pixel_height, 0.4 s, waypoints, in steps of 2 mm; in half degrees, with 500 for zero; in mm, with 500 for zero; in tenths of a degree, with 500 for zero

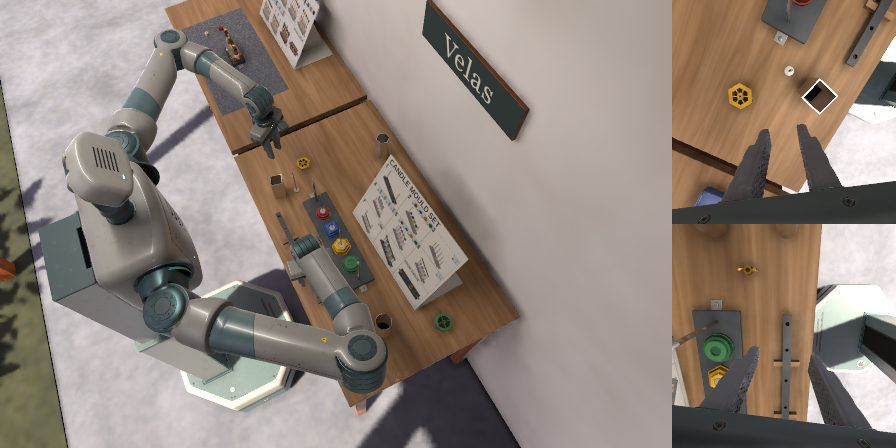R -143 1312 475, -3 100 7, -95 -1 -32, 64. L -295 1303 950, 0 100 0, -48 0 -88, 34. Base. Camera 2335, -5 89 45, 100 6 0

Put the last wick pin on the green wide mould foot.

R339332493493513498500 L289167506500450500500 B500500500
